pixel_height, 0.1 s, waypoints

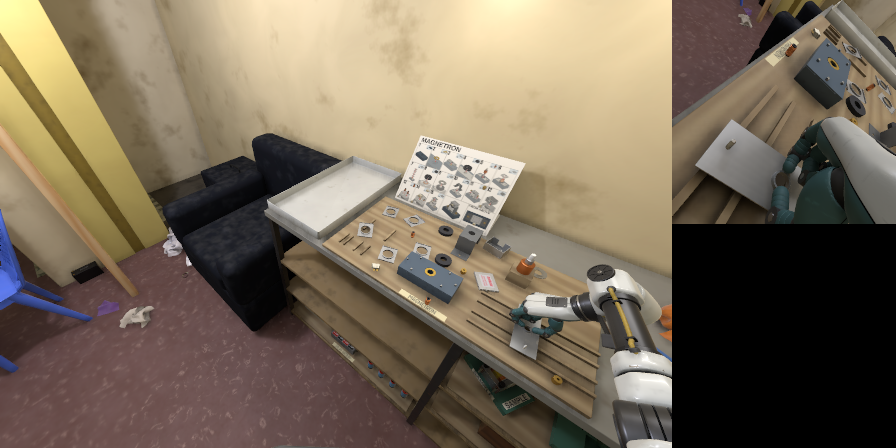R 515 665 355, 0 100 0, -81 0 59, 7, tips 18 31 107, 18 62 108, 6 43 69, -10 40 61, -21 39 55. Base. Head 2 39. Camera 696, 0 64 77, 100 0 0

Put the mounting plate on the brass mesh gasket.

R525323043500501500493t500505498i501494497m500500498r500500498l501500499 B500500500
